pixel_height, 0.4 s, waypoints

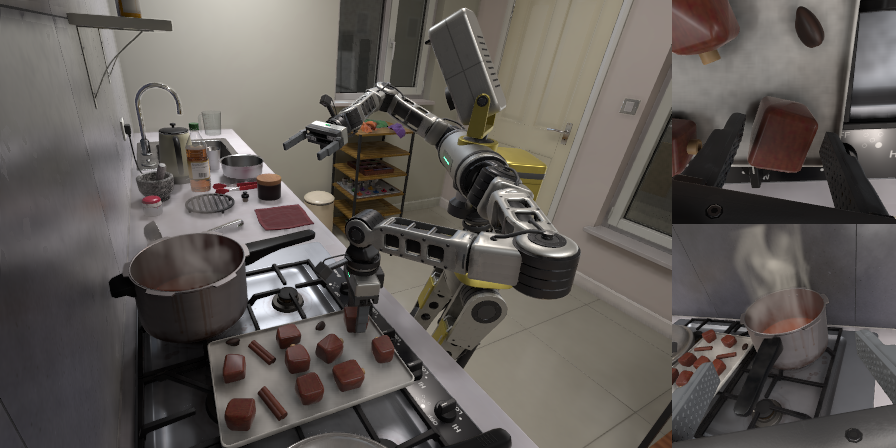R -70 251 920, -59 27 -76, -79 -1 62, 110. L 73 511 590, 0 100 0, -18 0 98, 61. Base. Camera 582, 2 45 89, 100 -6 0

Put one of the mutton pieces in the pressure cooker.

L355317064500500500494 B500500500
